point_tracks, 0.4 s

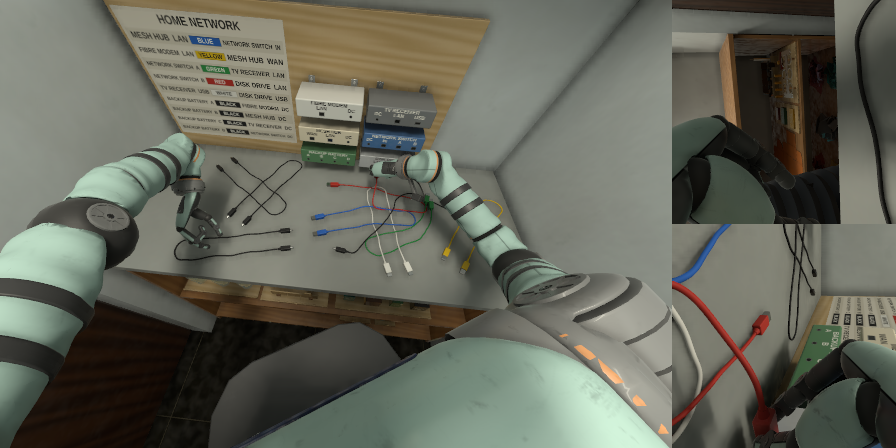R 129 -161 716, -3 -13 99, -99 -13 -5, 4, tips 11 26 105, 14 48 107, 6 37 56. L -303 36 546, 55 69 48, 47 -73 50, 16, tips 12 -19 105, 13 -59 105, 6 -36 63. Base. Head -22 50. Camera 570, 4 -55 -83
0: (384.7, 168.2, 0.597)
1: (379.0, 173.0, 0.716)
2: (371.7, 172.0, 0.715)
3: (0.011, 0.026, 0.105)
4: (0.014, 0.048, 0.107)
5: (0.006, 0.037, 0.056)
10: (166.2, 202.0, 0.489)
11: (216.4, 232.4, 0.556)
12: (205.3, 243.7, 0.537)
13: (0.012, -0.019, 0.105)
14: (0.013, -0.059, 0.105)
15: (0.006, -0.036, 0.063)
base: (0.000, 0.000, 0.000)
head: (-0.391, 0.880)

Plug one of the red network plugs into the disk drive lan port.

0: (384.7, 165.4, 0.602)
1: (378.4, 170.4, 0.721)
2: (372.3, 169.5, 0.720)
3: (0.012, 0.035, 0.102)
4: (0.015, 0.039, 0.103)
5: (0.005, 0.037, 0.056)
10: (166.1, 202.1, 0.489)
11: (216.4, 232.4, 0.556)
12: (205.3, 243.7, 0.537)
15: (0.005, -0.036, 0.063)
head: (-0.389, 0.880)
